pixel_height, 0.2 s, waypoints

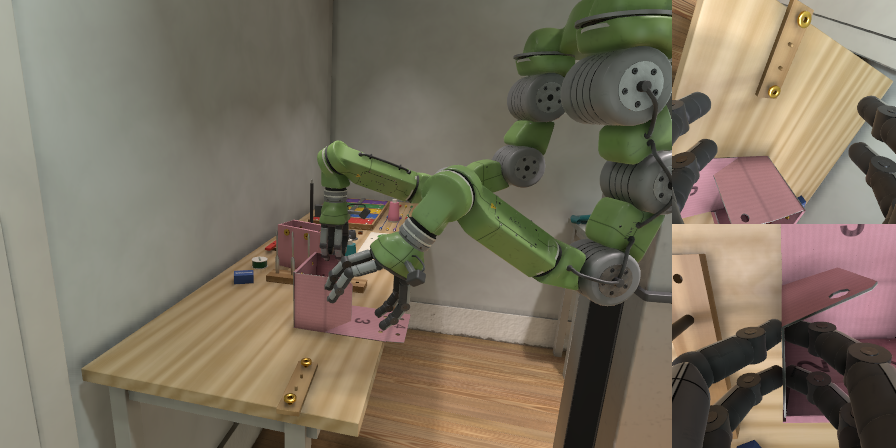R 4 360 1064, 0 100 0, -26 0 -97, 0, tips 18 -6 145, 18 5 146, -18 5 145, -18 -6 145. L 47 325 699, -57 82 8, -81 -54 -22, 97, tips 19 57 147, 18 -57 147, -18 -57 147, -18 57 147. Base. Camera 487, 1 25 97, 100 -2 0

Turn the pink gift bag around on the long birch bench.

R331257124500489500500t500528481i500458466m500460469r500539470 L357303162500500500501t500500501i500500500m500501500r500500500 B500500500
